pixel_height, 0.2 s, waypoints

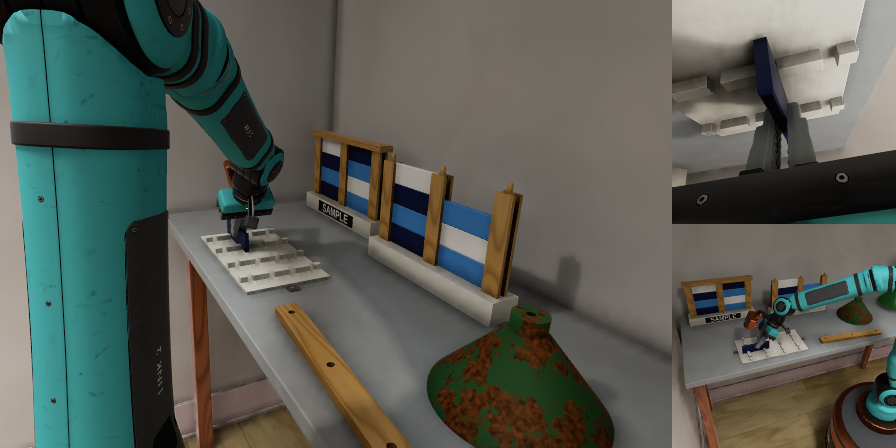R -207 328 969, -28 82 50, -87 0 -49, 8. Base. Camera 371, 1 30 95, 100 -5 0

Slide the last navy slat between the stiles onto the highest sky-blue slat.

R239218071500500500492 B500500500
